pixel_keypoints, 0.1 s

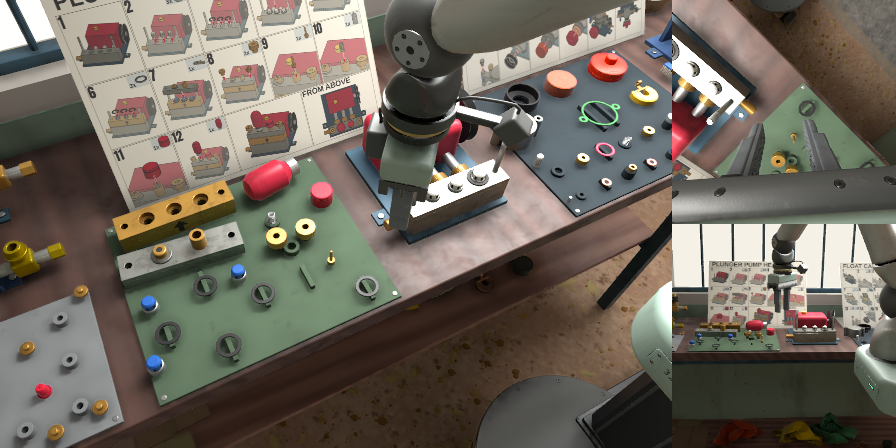R 75 -24 615, -1 59 81, -24 78 -58, 39. Camera 621, 1 -60 -80

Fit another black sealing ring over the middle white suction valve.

R554408521553487516535544520
